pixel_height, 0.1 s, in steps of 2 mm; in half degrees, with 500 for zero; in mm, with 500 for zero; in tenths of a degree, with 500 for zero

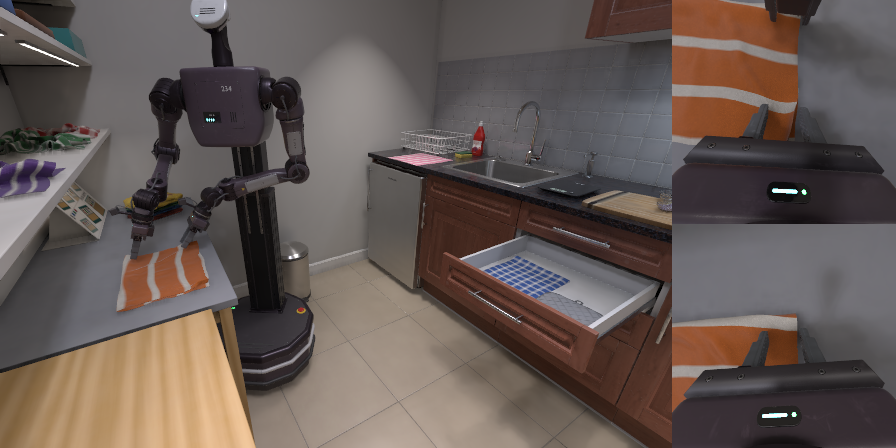R -756 550 1056, -32 92 -23, -48 4 87, 44. L -607 550 1140, -53 78 -33, -48 4 87, 44. Base. Camera 1356, -1 39 92, 100 2 0

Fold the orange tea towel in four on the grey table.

R134253400500500500500 L183243401500500500500
